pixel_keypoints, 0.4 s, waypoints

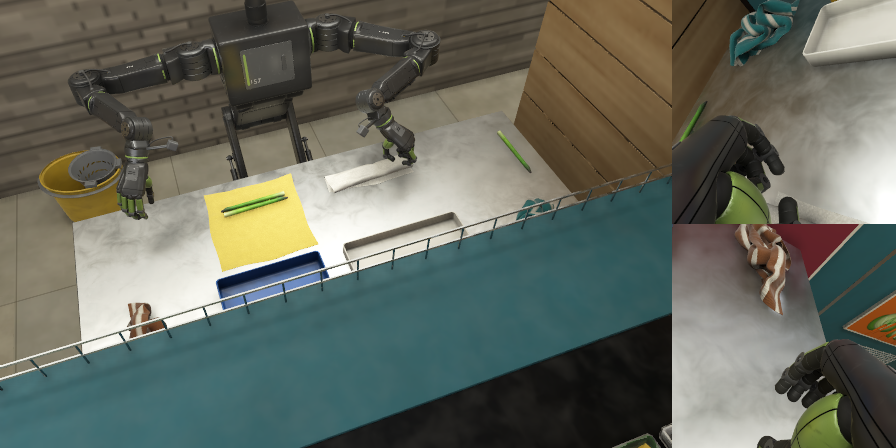R -531 -46 1609, 2 65 76, -17 75 -64, 42, tips 15 18 125, 21 75 126, 4 75 125, -13 76 122, -27 78 109. L 191 -187 1751, 2 63 77, -91 -30 28, 11, tips 17 -28 106, 18 -66 108, 7 -43 74, -10 -40 66, -22 -39 60. Base. Camera 2164, -2 -64 -77

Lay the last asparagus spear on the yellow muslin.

R299429500316460502307488498i500500500m500500500r500500500l500500500 L612350517602393514612394518t501500501i500500500m500500500r500499499l501499499 B500500500
